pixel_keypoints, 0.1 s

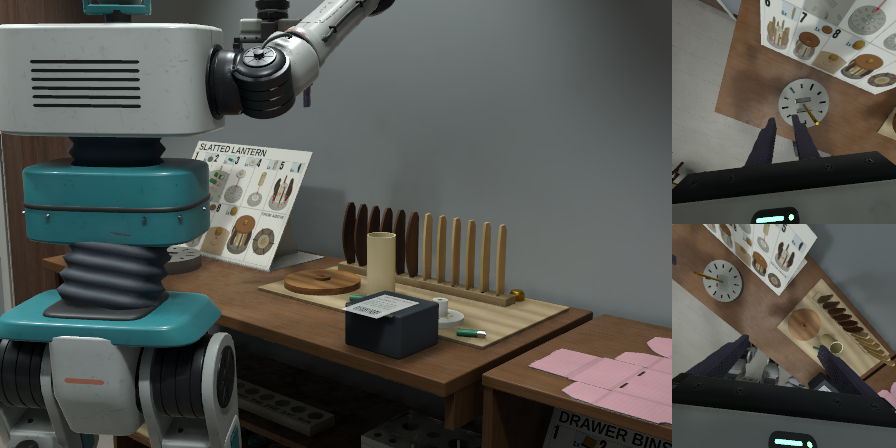R -129 -256 1756, 0 98 19, 99 3 -14, 128. L -462 -122 1981, 0 98 19, 98 4 -20, 29. Base. Camera 482, 0 -98 -19

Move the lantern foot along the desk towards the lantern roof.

R437228500 L302345500314422500294421500 B500500500
